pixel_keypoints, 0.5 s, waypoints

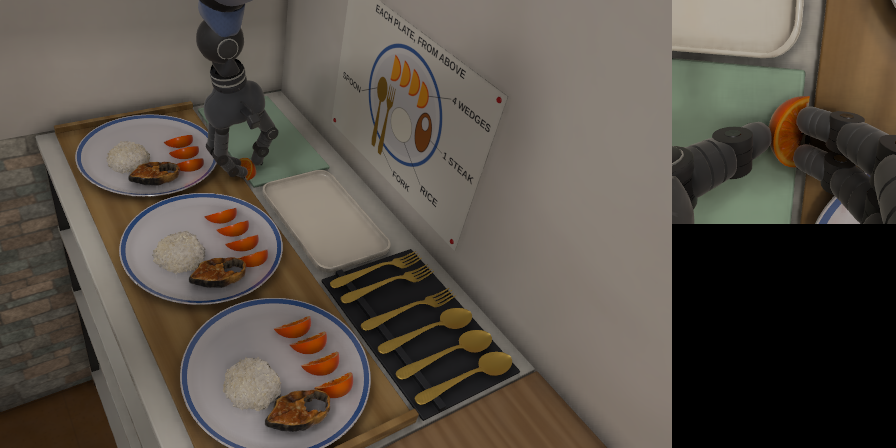R -172 -123 1229, 6 68 74, -86 41 -30, 17, tips 0 -21 177, 15 19 178, -15 19 178. Base. Camera 771, 12 -74 -66

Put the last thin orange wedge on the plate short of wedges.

R401313489417386488407393492t500505498i500497499m500498499 B500500500
